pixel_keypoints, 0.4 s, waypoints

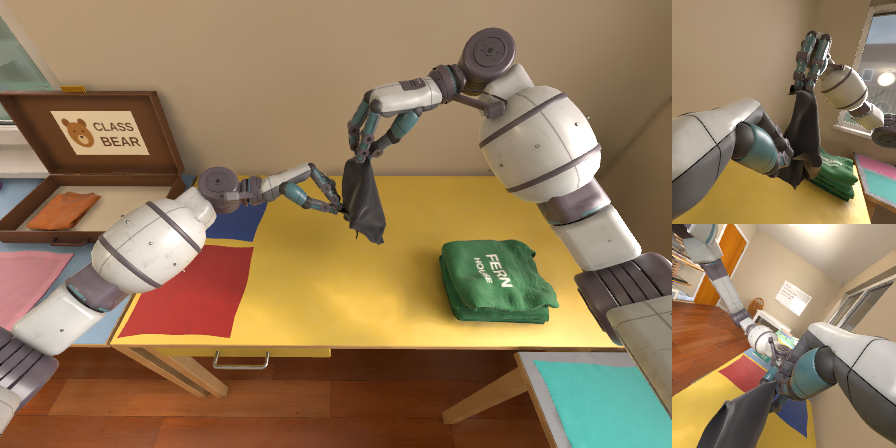R 54 -141 554, -46 65 60, -87 -20 -45, 0, tips 20 47 154, 30 62 155, 6 59 154. L -5 -43 653, 80 56 20, -55 83 -13, 0, tips 19 -52 153, 31 -62 155, 5 -59 153. Base. Head 0 48. Camera 1424, 0 -67 -74

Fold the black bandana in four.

R562309500t506538483i498476488m501490494 Lt507467484i498524489m501508495 B500500500 E501500
